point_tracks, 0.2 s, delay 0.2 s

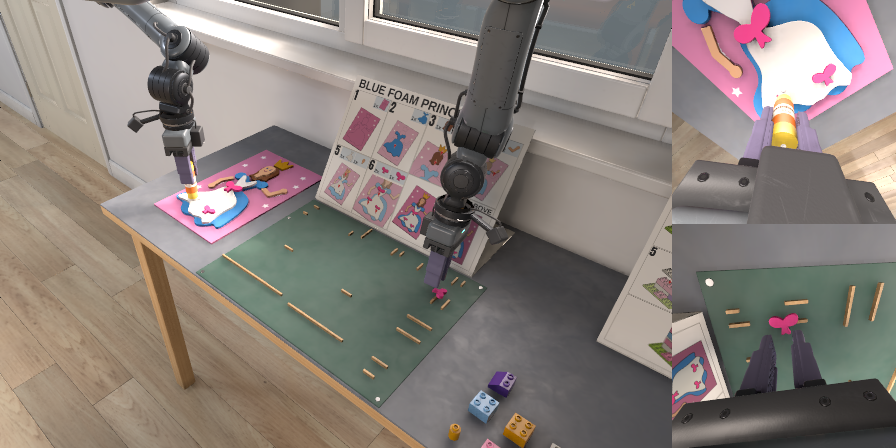R 186 97 940, -13 87 48, -53 35 -77, 21. L -332 -112 1137, 0 80 61, -2 61 -80, 26. Base. Camera 1391, 0 -80 -60
0: (450.4, 218.8, 0.882)
1: (438.9, 270.2, 0.956)
2: (430.6, 279.6, 0.924)
10: (178.0, 124.8, 1.065)
11: (185.3, 178.7, 1.119)
12: (190.4, 168.0, 1.156)
base: (0.000, 0.000, 0.000)

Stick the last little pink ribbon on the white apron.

0: (450.7, 226.7, 0.896)
1: (434.6, 279.0, 0.963)
2: (426.7, 286.8, 0.929)
10: (177.8, 126.2, 1.066)
11: (185.4, 178.8, 1.124)
12: (189.3, 170.7, 1.152)
